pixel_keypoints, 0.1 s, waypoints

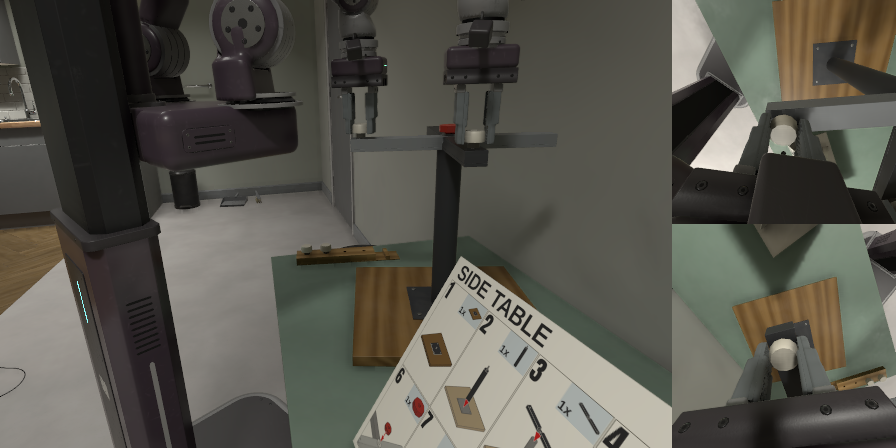R 207 -133 619, 3 95 32, -99 -2 15, 31. L 47 -185 792, 4 95 31, 94 6 -32, 31. Base. Camera 478, -4 -95 -32

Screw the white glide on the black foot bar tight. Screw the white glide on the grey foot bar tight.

R642237502649368476624365524 L522254500528356485519354515 B500500500
